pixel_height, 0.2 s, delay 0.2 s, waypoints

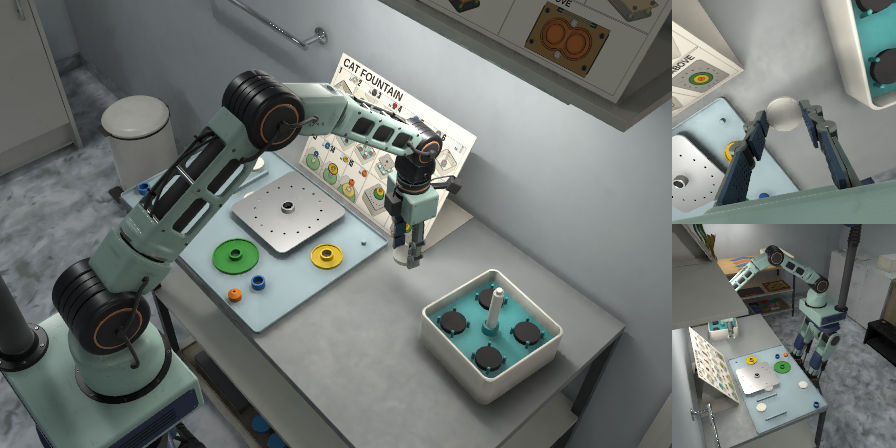R 135 1085 973, -1 100 -1, 43 0 -90, 47. Base. Camera 1205, -1 72 69, 100 1 0

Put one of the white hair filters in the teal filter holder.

R453263128500489499491 B500500500
